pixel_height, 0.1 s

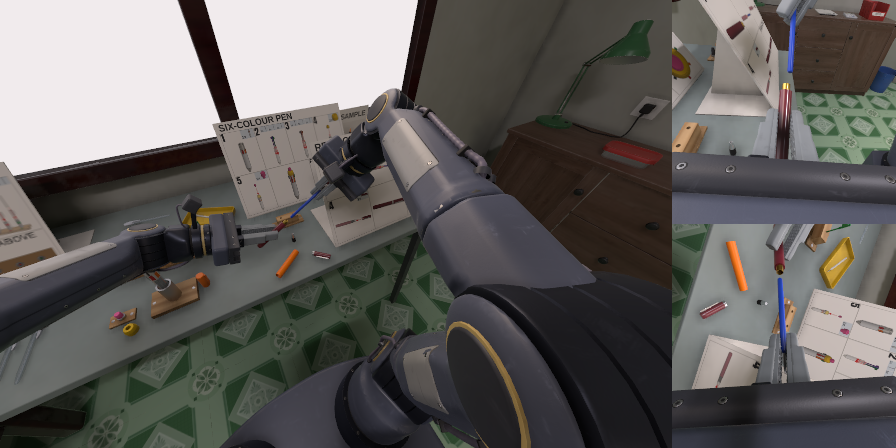R -39 302 399, -57 78 28, -67 -63 39, 5. L -148 377 348, 88 26 41, 42 0 -91, 12. Base. Camera 526, 0 71 71, 100 0 0

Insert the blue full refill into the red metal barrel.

R315193221500500500495 L270231149500500500488 B500500500
